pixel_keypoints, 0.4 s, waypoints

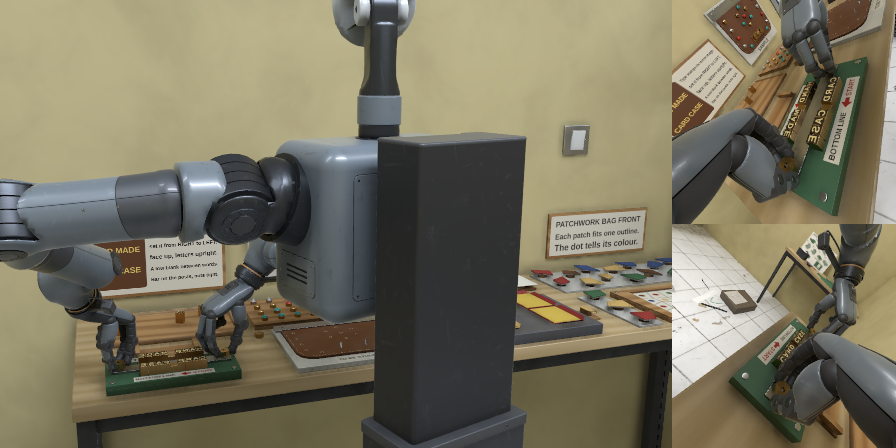R -224 247 1418, -3 98 19, -88 7 -47, 17, tips 17 29 123, 25 62 125, 6 63 125, -14 43 56. L -415 260 1358, 0 97 24, -36 22 -90, 17, tips 18 -28 123, 25 -62 125, 6 -60 125, -14 -43 56. Base. Camera 578, 0 -98 -21

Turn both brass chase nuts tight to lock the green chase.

R387598499393685493383683508t502517495i499490496m500488495r500500500 L277613500276704507287701490t499485495i499514495m500510496r500500500 B500500500
